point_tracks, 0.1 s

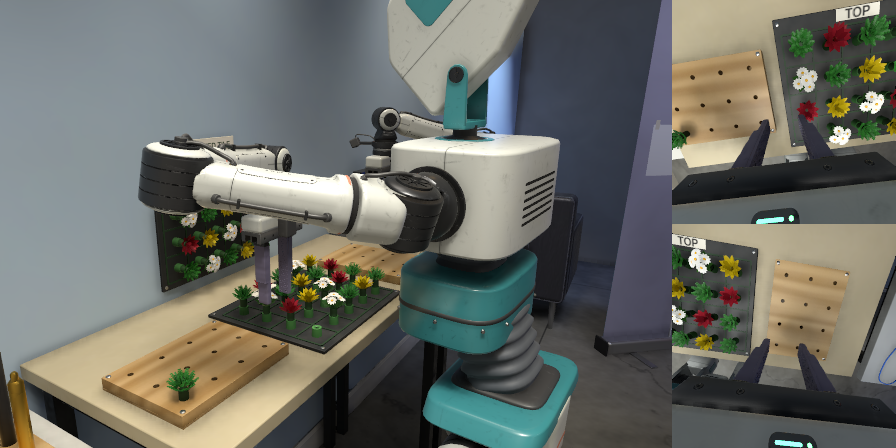R 127 -23 1348, -1 97 25, 52 -21 83, 53. L -121 135 982, 0 97 26, 53 -22 82, 53. Base. Camera 489, 0 -97 -25
0: (382.9, 171.0, 1.318)
1: (375.3, 217.3, 1.318)
2: (387.1, 212.1, 1.378)
10: (272.4, 232.8, 0.951)
11: (285.4, 285.0, 1.012)
12: (262.5, 297.0, 0.952)
base: (0.000, 0.000, 0.000)

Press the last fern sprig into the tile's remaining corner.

0: (382.8, 170.9, 1.317)
1: (375.3, 217.2, 1.318)
2: (387.0, 212.0, 1.378)
10: (256.8, 239.6, 0.907)
11: (271.4, 293.8, 0.967)
12: (246.3, 306.9, 0.907)
